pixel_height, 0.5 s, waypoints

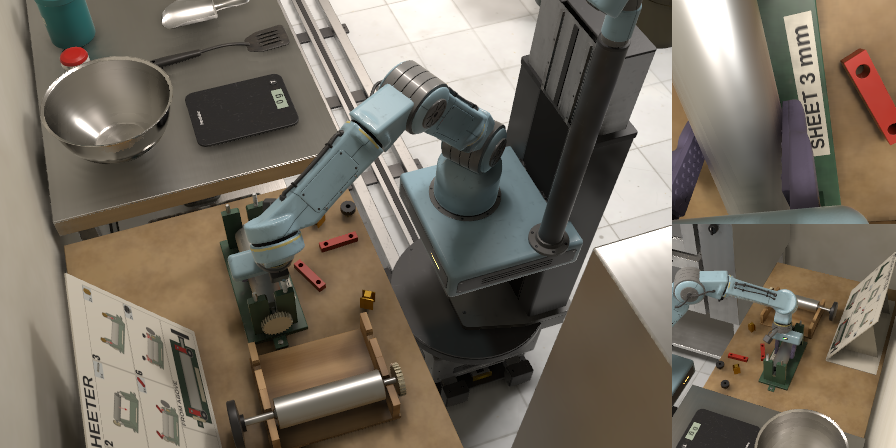R -144 1146 793, -11 94 33, 95 0 32, 49. Camera 1197, -2 79 61, 100 2 0

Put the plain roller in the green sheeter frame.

R272267049500500500515
